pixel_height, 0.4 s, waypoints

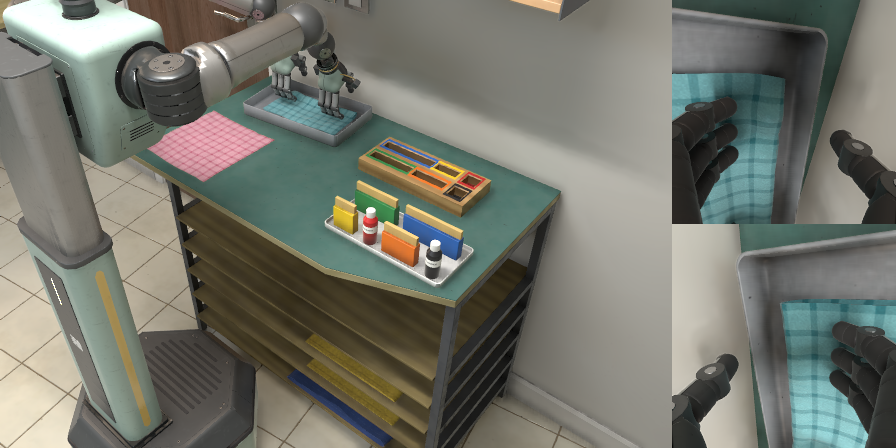R 12 963 1715, 25 91 34, -51 42 -75, 78, tips 0 -48 145, 23 47 146, 0 47 147, -23 47 147. L -130 957 1812, 24 91 35, 50 -42 76, 78, tips 0 48 145, 23 -46 147, 0 -47 147, -23 -47 147. Base. Camera 1016, 0 64 77, 100 1 0

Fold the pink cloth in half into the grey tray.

R327088110487501510500t500500500i500500500m500500500r500500500 L279071115486502510501t500500499i500500500m500500500r500500500 B500500500
